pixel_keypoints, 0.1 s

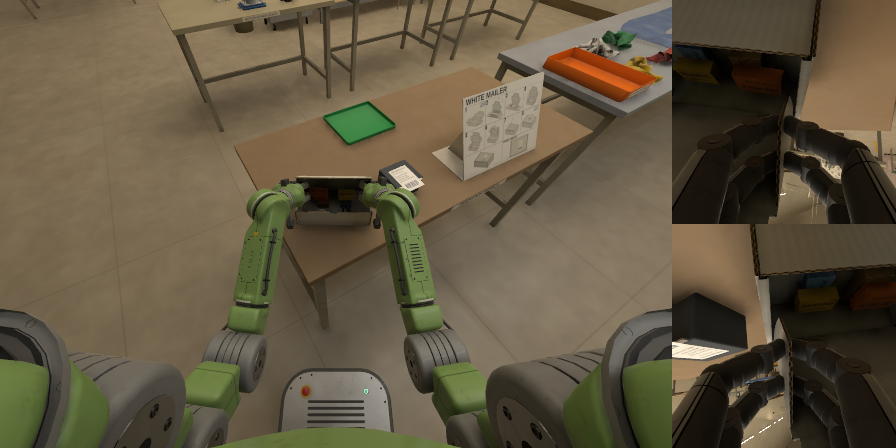R 107 -112 818, -13 -31 94, -99 -2 -15, 0, tips 19 -3 145, 18 8 146, -18 7 146, -18 -5 145. L -120 -111 818, 13 -31 94, -99 2 14, 0, tips 18 4 145, 18 -8 146, -18 -7 146, -18 5 145. Base. Head 0 55. Camera 743, 0 -57 -82

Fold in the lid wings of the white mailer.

R543458502535446502529446502t500529480i500457468m500458467r500539470 L450459497459446498465445497t499473481i500542467m500542466r500462470 B500500500 E500500
